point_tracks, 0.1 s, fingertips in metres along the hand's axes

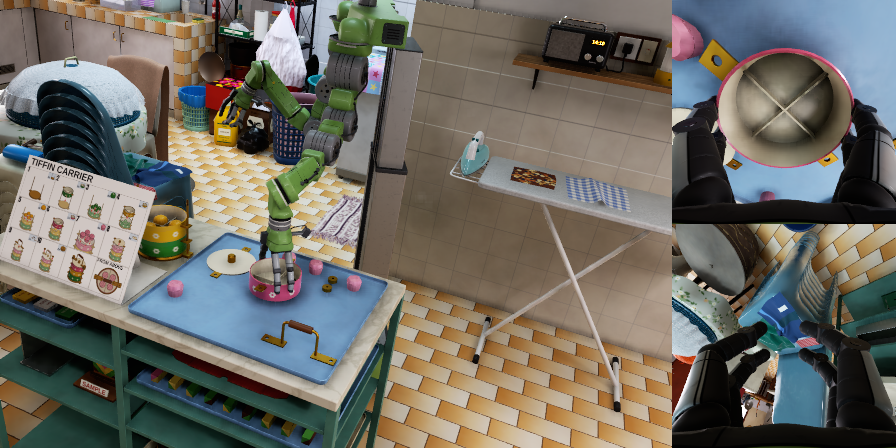R -441 -424 2396, -61 66 44, 36 72 -59, 35, tips 18 -26 147, 18 25 146, -18 25 146, -18 -26 146. L -167 137 1634, -12 88 46, 37 46 -80, 126, tips 19 76 145, 18 -74 145, -18 -74 146, -18 76 145. Base. Camera 1761, 11 -88 -46
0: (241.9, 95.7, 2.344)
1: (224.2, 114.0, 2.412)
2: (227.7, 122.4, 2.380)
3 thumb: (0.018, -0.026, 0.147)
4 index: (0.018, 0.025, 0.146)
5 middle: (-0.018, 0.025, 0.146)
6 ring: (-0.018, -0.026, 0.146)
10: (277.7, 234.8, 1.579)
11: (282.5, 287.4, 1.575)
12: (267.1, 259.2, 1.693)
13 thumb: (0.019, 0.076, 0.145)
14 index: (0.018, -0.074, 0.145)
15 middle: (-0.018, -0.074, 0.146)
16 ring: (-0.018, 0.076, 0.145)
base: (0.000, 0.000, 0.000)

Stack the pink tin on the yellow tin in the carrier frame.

0: (242.0, 95.7, 2.344)
1: (224.3, 113.9, 2.413)
2: (227.7, 122.3, 2.380)
4 index: (0.018, 0.026, 0.146)
5 middle: (-0.018, 0.026, 0.146)
10: (271.4, 218.5, 1.568)
11: (273.7, 270.9, 1.565)
12: (263.7, 244.6, 1.681)
13 thumb: (0.019, 0.064, 0.149)
14 index: (0.018, -0.054, 0.151)
15 middle: (-0.018, -0.053, 0.151)
16 ring: (-0.018, 0.052, 0.152)
